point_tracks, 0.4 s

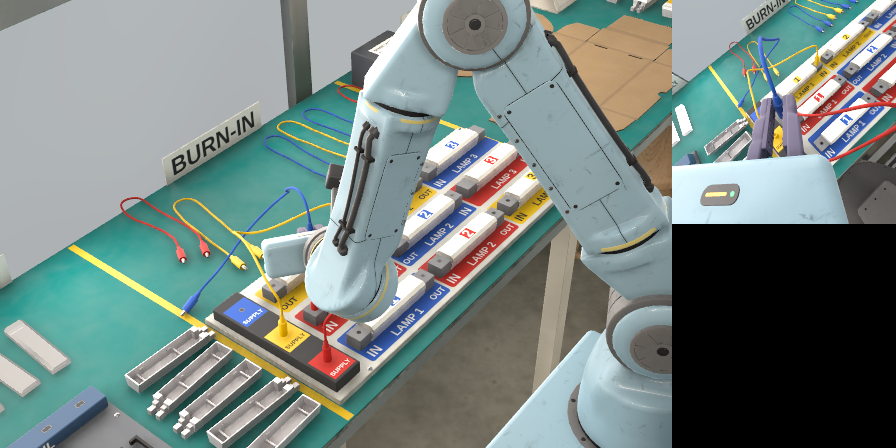R -26 12 1224, -22 -25 94, 97 -17 18, 10. Base. Camera 1750, -4 -79 -61
0: (335.6, 259.2, 1.111)
1: (303.2, 234.6, 1.222)
2: (326.1, 230.5, 1.227)
base: (0.000, 0.000, 0.000)

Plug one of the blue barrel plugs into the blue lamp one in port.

0: (355.4, 339.1, 1.155)
1: (330.0, 291.7, 1.260)
2: (344.9, 289.4, 1.263)
